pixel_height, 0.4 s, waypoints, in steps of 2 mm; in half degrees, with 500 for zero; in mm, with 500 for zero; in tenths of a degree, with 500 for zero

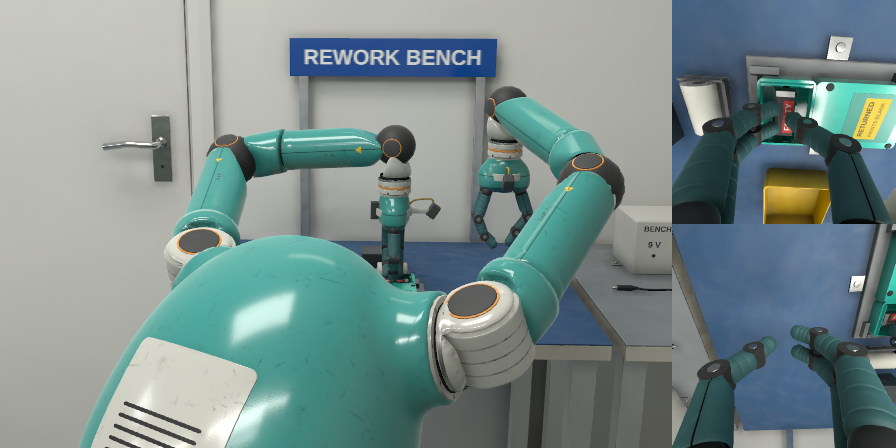R 295 396 1474, 0 100 1, -100 0 4, 14, tips 0 -16 145, 12 15 147, -12 15 147. L 105 466 1491, 0 100 0, -4 0 -100, 5, tips 0 10 146, 12 -12 146, -12 -12 146. Base. Camera 1309, 0 24 97, 100 0 0

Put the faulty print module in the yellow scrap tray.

R500237456500500500501t500500500i500500500m500500500 L392255437500500500495t500489495i500507498m500506498
